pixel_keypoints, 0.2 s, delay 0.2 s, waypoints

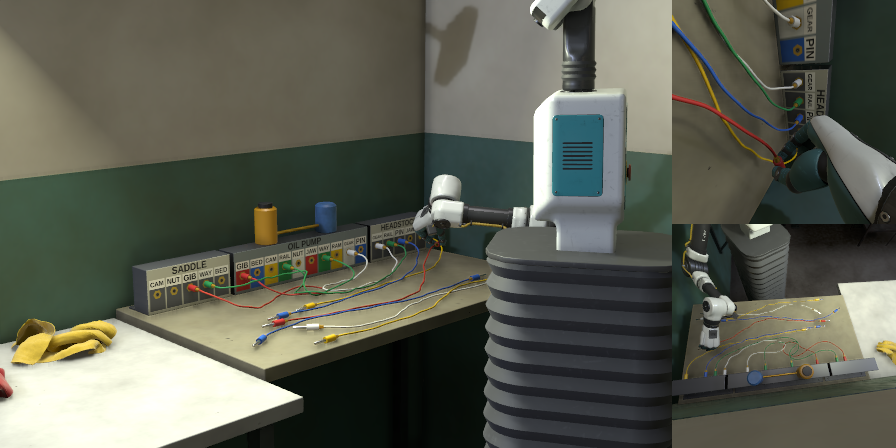R 276 48 2541, 46 61 65, -82 0 58, 2, tips 15 35 125, 16 60 127, 7 44 66, -10 42 59, -22 41 53. Base. Camera 1442, -1 -98 -20

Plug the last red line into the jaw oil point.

R584486503598524509593525506t501509497i501490497m500500500l500500500 B500500500
